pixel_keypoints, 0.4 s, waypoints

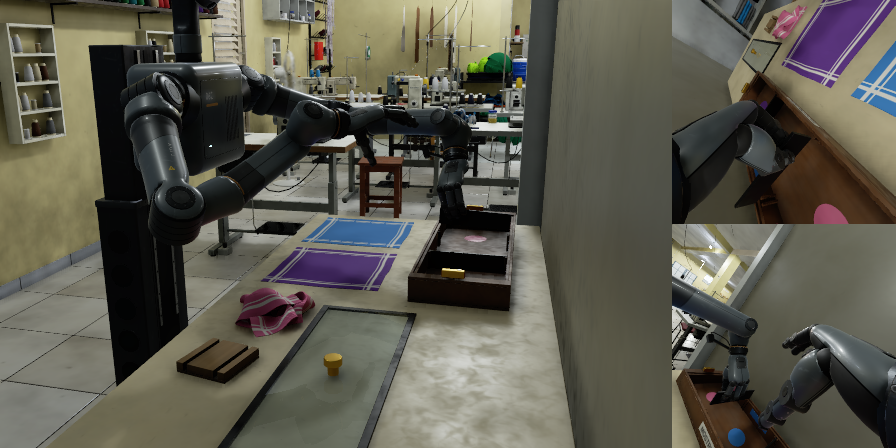R 120 -189 1454, 62 56 55, 64 -76 6, 96, tips 17 -13 122, 29 106 124, 6 107 125, -18 107 121. L 302 -26 1649, 23 95 22, 41 -30 86, 0, tips 17 -36 123, 24 -53 125, 6 -52 123, -13 -49 118. Base. Camera 501, -1 -97 -26

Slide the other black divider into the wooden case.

R520323500t500500500i500500500m500500500r500500500 L606420503616486502614489502t504467484i498523488m500505498r500505497 B500500500
